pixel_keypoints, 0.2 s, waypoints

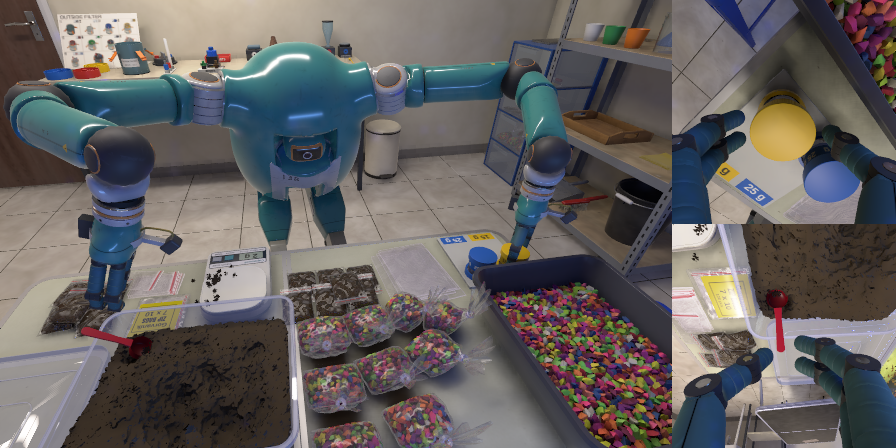R -342 106 545, -34 80 49, 14 56 -82, 20, tips 0 -19 145, 12 18 147, -12 18 146. L 413 62 809, 1 83 55, -57 46 -68, 74, tips 0 46 146, 12 -45 147, -12 -45 147. Base. Camera 576, -1 -83 -56

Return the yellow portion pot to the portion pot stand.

R283508500284588497276612504t500500500i500500500m500500500 L696459484675545482685512489t500501500i500500500m500499500 B500500500
